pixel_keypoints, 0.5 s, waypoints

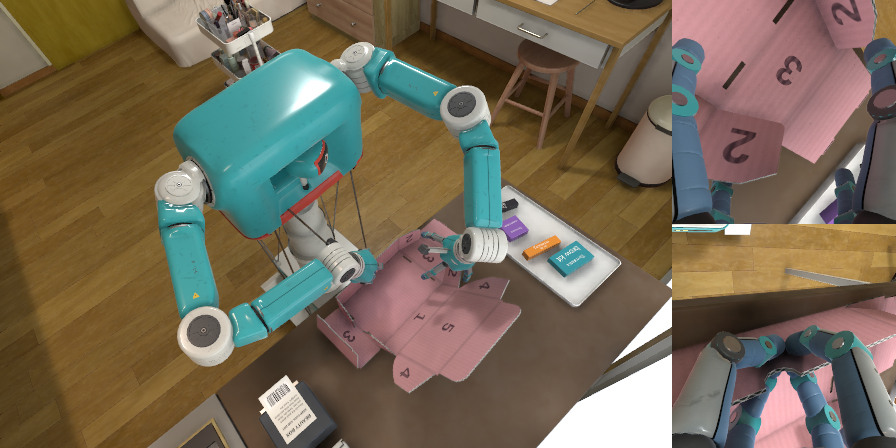R 94 114 1039, 43 14 89, 90 -14 -41, 0, tips 0 -9 121, 11 0 120, 0 5 123, -6 0 122. L 271 81 998, -9 18 98, -67 -74 8, 126, tips 0 73 123, 73 0 123, 0 -73 123, -73 0 123. Base. Camera 1739, -14 -55 -82

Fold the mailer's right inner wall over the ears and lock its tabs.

R517563507533566505537565508t498527479i472497479m500461453r540499440 L596526520572508529616567503t500501500i500500500m500500500r500500500 B500500500
